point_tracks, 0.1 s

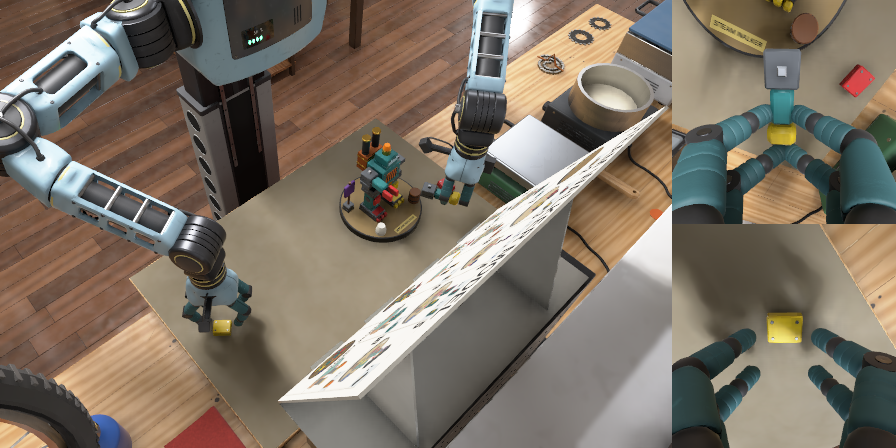R -207 159 973, -2 58 82, -100 2 -4, 44, tips 19 -30 131, 19 30 131, -19 30 131, -19 -30 131. L 238 -56 1067, -2 59 81, 37 -75 55, 11, tips 19 12 130, 19 -15 131, -19 -4 128, -19 6 128. Base. Camera 1796, 2 -58 -81
0: (209.0, 277.8, 0.875)
1: (238.4, 310.2, 0.974)
2: (202.6, 311.1, 0.972)
3: (0.019, -0.030, 0.131)
4: (0.019, 0.030, 0.131)
5: (-0.019, 0.030, 0.131)
6: (-0.019, -0.030, 0.131)
10: (467.8, 153.0, 0.970)
11: (456.7, 189.3, 1.076)
12: (452.9, 200.6, 1.059)
13: (0.019, 0.012, 0.130)
14: (0.019, -0.015, 0.131)
15: (-0.019, -0.004, 0.128)
16: (-0.019, 0.006, 0.128)
base: (0.000, 0.000, 0.000)

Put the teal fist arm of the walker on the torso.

0: (208.8, 277.7, 0.875)
1: (238.3, 310.1, 0.974)
2: (202.4, 311.1, 0.972)
3: (0.019, -0.031, 0.131)
5: (-0.019, 0.031, 0.131)
10: (457.8, 119.9, 0.918)
11: (447.0, 163.3, 1.021)
12: (442.6, 170.0, 1.011)
13: (0.019, -0.011, 0.118)
14: (0.019, 0.021, 0.109)
15: (-0.019, 0.021, 0.111)
16: (-0.019, -0.019, 0.111)
